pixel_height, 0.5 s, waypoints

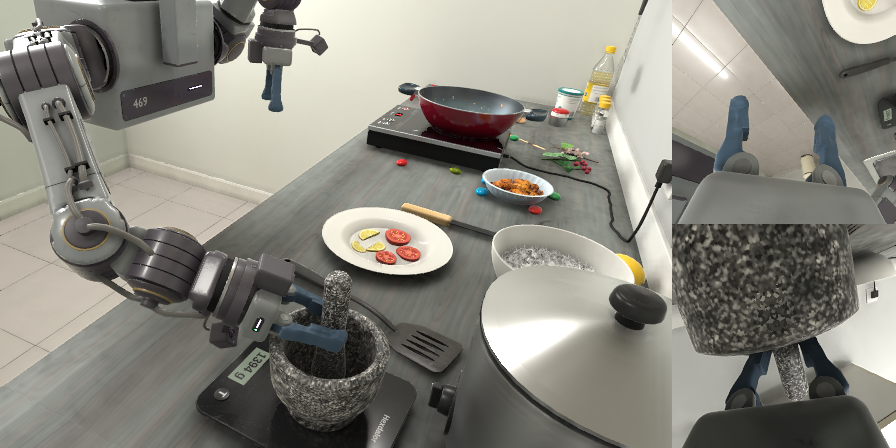R 28 337 395, 94 34 0, 0 0 100, 25. L -93 227 865, -3 100 -5, 26 -4 -96, 72. Base. Camera 468, 5 48 88, 100 -10 0

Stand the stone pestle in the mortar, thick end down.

R331326130500500500475 L271098241 B500500500
